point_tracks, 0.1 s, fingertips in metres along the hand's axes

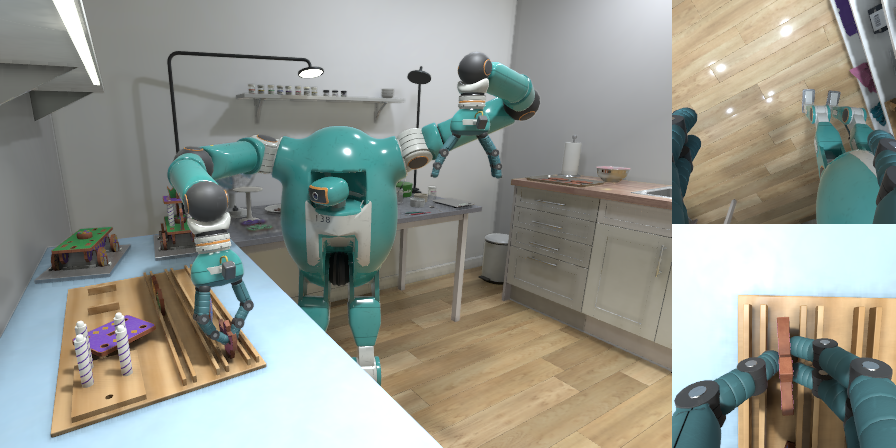R -192 192 699, 15 99 4, -81 14 -56, 4, tips 0 -10 145, 12 11 146, -12 11 146. L 316 -127 960, 0 97 25, -100 -1 2, 126, tips 0 75 145, 12 -74 147, -12 -74 147. Base. Camera 414, 0 -97 -25
0: (215.9, 264.9, 0.695)
1: (233.2, 329.5, 0.706)
2: (220.3, 333.5, 0.693)
3 thumb: (0.000, -0.010, 0.145)
4 index: (0.012, 0.011, 0.146)
5 middle: (-0.012, 0.011, 0.146)
10: (469.3, 119.6, 0.930)
11: (435.0, 170.5, 0.961)
12: (495.4, 170.7, 0.958)
13 thumb: (0.000, 0.075, 0.145)
14 index: (0.012, -0.074, 0.147)
15 middle: (-0.012, -0.074, 0.147)
base: (0.000, 0.000, 0.000)

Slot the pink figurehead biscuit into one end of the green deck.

0: (216.0, 264.8, 0.695)
1: (232.3, 329.8, 0.705)
2: (221.4, 333.2, 0.694)
3 thumb: (0.000, -0.003, 0.142)
4 index: (0.012, 0.005, 0.145)
5 middle: (-0.012, 0.005, 0.144)
10: (469.3, 119.5, 0.930)
11: (434.9, 170.5, 0.961)
12: (495.4, 170.7, 0.958)
